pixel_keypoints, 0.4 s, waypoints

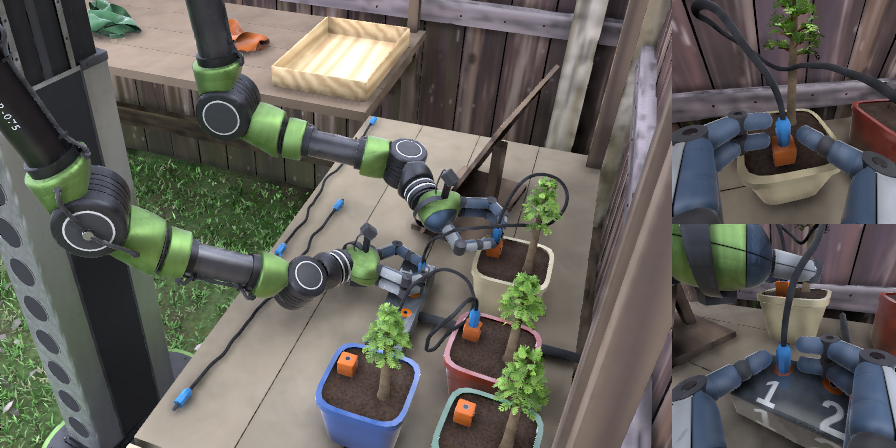R 160 79 1190, 99 8 8, 2 52 -85, 24, tips 0 -21 130, 12 20 131, -12 20 131. L 278 24 1144, 84 42 -34, -54 58 -61, 24, tips 0 21 129, 12 -20 131, -12 -21 130. Base. Camera 831, 0 -80 -60

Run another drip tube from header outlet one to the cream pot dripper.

R498549493564546495568570491t500500500i500502500m500501500 L578457509634512508646487510t500501500i500499500m500500501
